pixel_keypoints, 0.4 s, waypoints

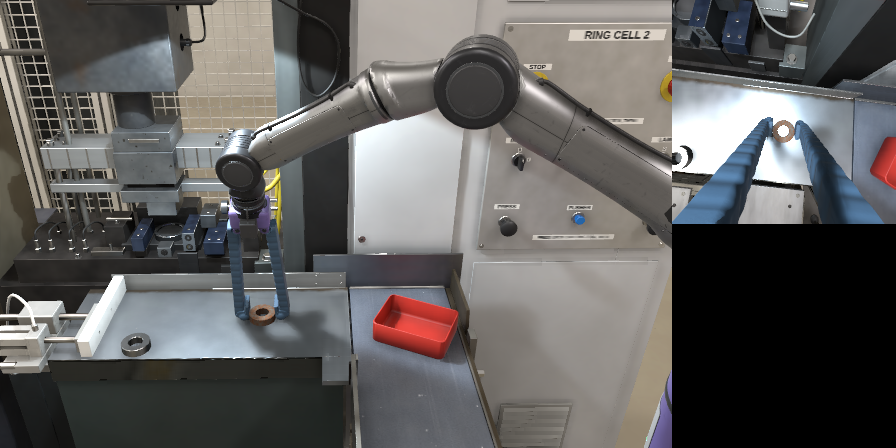R -167 188 1349, 0 74 67, 100 -1 2, 57. Camera 833, 0 -88 -47

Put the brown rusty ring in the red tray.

R422566499412620499441619499
